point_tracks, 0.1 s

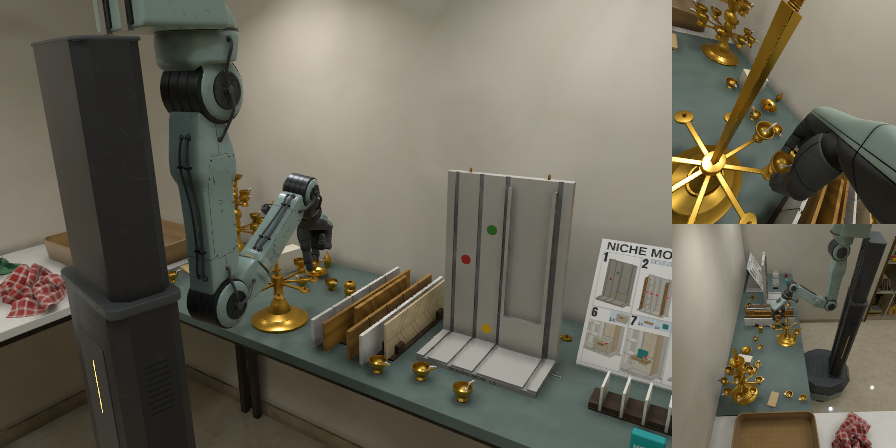R -64 101 1454, 3 96 29, 26 -29 92, 18, tips 19 31 149, 20 83 150, 8 53 76, -14 51 68. Base. Camera 1484, -3 -96 -29
0: (309.7, 217.9, 1.419)
1: (309.4, 262.6, 1.436)
2: (313.5, 257.6, 1.472)
3: (0.019, 0.031, 0.149)
4: (0.020, 0.083, 0.150)
5: (0.008, 0.053, 0.076)
6: (-0.014, 0.051, 0.068)
base: (0.000, 0.000, 0.000)

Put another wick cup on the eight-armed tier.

0: (309.8, 219.1, 1.419)
1: (310.3, 262.8, 1.443)
2: (312.8, 259.8, 1.464)
3: (0.020, 0.041, 0.147)
4: (0.021, 0.072, 0.148)
